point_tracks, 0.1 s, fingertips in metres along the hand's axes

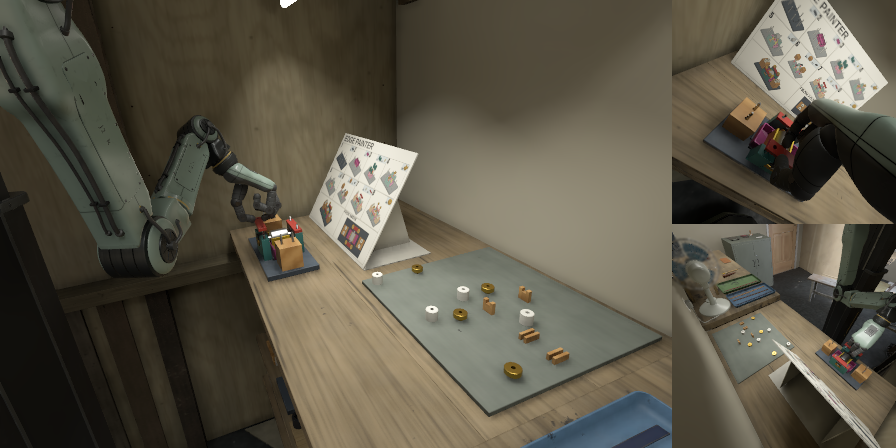R -197 -3 993, 5 96 26, 94 -14 33, 6, tips 23 37 129, 25 70 131, 8 54 76, -14 52 67. Base. Camera 1277, -7 -93 -37
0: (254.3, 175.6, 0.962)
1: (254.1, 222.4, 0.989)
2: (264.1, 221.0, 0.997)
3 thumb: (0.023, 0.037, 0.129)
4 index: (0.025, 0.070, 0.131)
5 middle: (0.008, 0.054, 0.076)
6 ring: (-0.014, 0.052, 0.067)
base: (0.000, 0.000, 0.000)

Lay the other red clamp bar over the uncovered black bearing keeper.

0: (254.3, 176.0, 0.962)
1: (255.3, 222.6, 0.991)
2: (263.0, 221.5, 0.997)
3 thumb: (0.025, 0.049, 0.124)
4 index: (0.026, 0.060, 0.125)
